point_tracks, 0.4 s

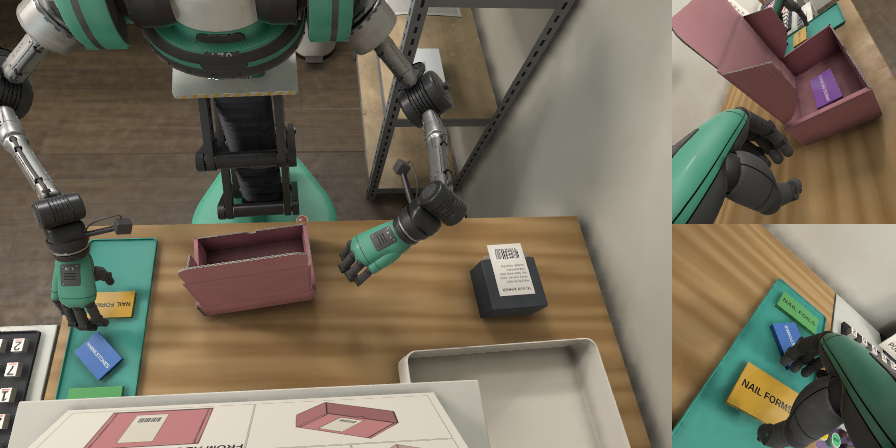R -468 157 865, -5 44 89, 4 90 -44, 71, tips 15 4 125, 21 89 126, 4 90 125, -12 91 122, -28 92 108. L 47 74 849, -15 47 87, 91 -28 31, 25, tips 15 -26 124, 21 -67 125, 4 -66 125, -13 -67 122, -28 -69 109. Base. Camera 1696, 5 -43 -90
0: (74.8, 281.1, 0.758)
1: (108.4, 278.9, 0.885)
2: (99.4, 322.6, 0.845)
3: (0.015, 0.004, 0.125)
4: (0.021, 0.089, 0.126)
5: (0.004, 0.090, 0.125)
6: (-0.012, 0.091, 0.122)
7: (-0.028, 0.092, 0.108)
10: (372.1, 233.2, 0.744)
11: (368.6, 256.8, 0.856)
12: (348.2, 263.8, 0.842)
13: (0.015, -0.026, 0.124)
14: (0.021, -0.067, 0.125)
15: (0.004, -0.066, 0.125)
16: (-0.013, -0.067, 0.122)
17: (-0.028, -0.069, 0.109)
base: (0.000, 0.000, 0.000)

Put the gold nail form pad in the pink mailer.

0: (82.2, 285.8, 0.781)
1: (113.9, 283.0, 0.908)
2: (105.3, 325.8, 0.868)
4: (0.021, 0.090, 0.126)
7: (-0.027, 0.091, 0.108)
10: (372.2, 233.1, 0.744)
11: (368.7, 256.7, 0.856)
12: (348.2, 263.8, 0.842)
14: (0.021, -0.067, 0.126)
17: (-0.027, -0.069, 0.109)
